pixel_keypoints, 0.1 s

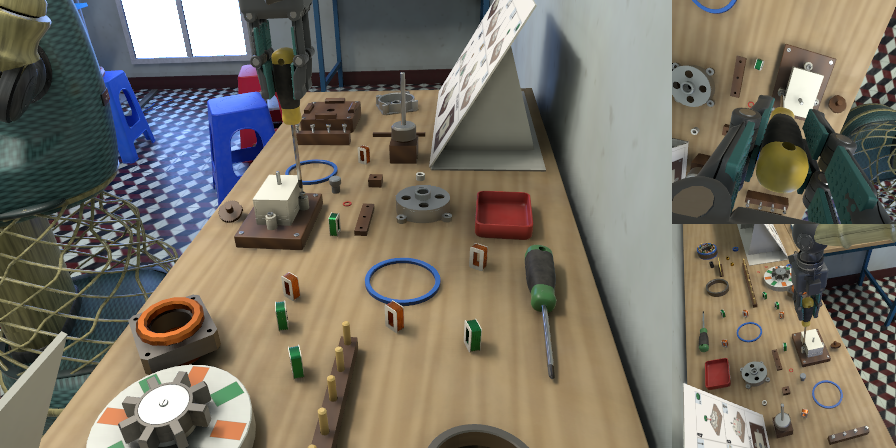R -66 -191 736, 7 85 52, -97 -5 22, 31. Camera 423, -8 -86 -51

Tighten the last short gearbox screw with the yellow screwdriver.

R438147503465288506435290500
